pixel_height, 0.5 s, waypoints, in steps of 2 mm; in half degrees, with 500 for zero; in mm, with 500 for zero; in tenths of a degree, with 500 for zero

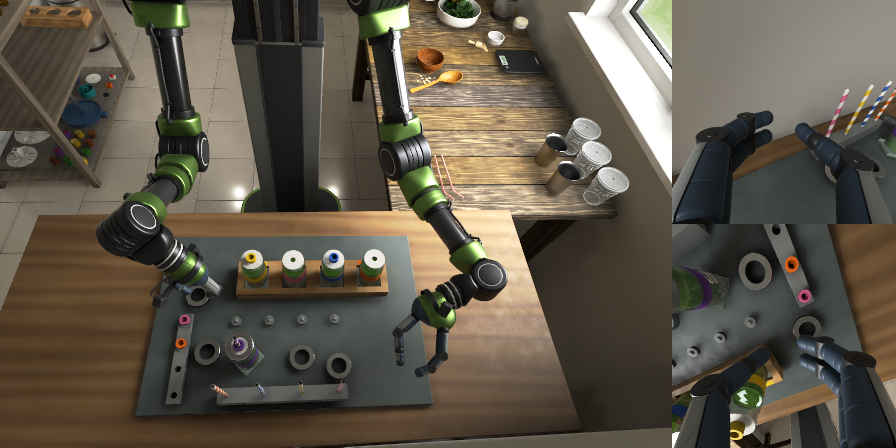R -250 809 300, 1 100 0, -94 0 33, 30, tips 0 -24 146, 12 23 147, -12 24 146. L 199 786 146, -45 21 -87, -89 0 46, 24, tips 0 21 146, 12 -20 147, -12 -20 147. Base. Camera 1808, 5 86 51, 100 -6 0

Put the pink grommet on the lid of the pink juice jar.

R179314464499497501501t500499500i500500500m500500500 L411363511500500500499t500500500i500501500m500500500 B500500500
